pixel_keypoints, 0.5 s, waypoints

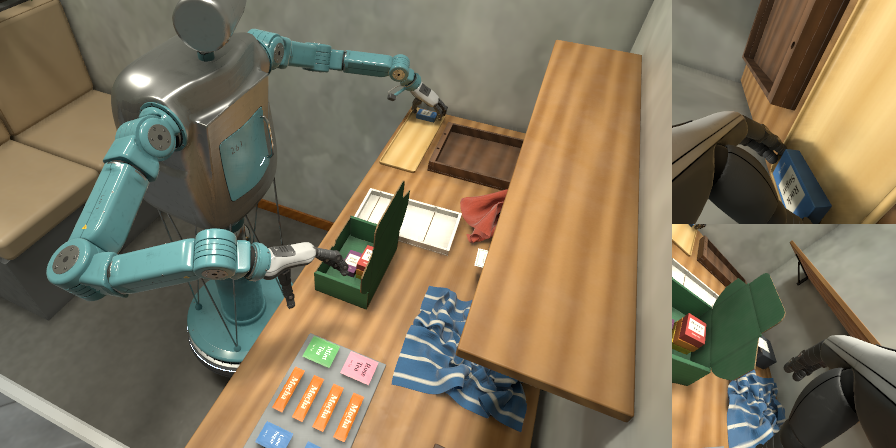R -39 118 912, 40 69 61, 82 -57 10, 96, tips 15 -12 123, 21 106 124, 4 106 125. L 334 -404 1728, 16 38 91, -91 -30 29, 81, tips 15 1 124, 21 -95 125, 4 -95 125. Base. Camera 965, 0 -70 -71

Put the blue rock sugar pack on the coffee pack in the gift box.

R450528500t500500500 L590305502578331501601340502t500495500i500505500m500505500 B500500500
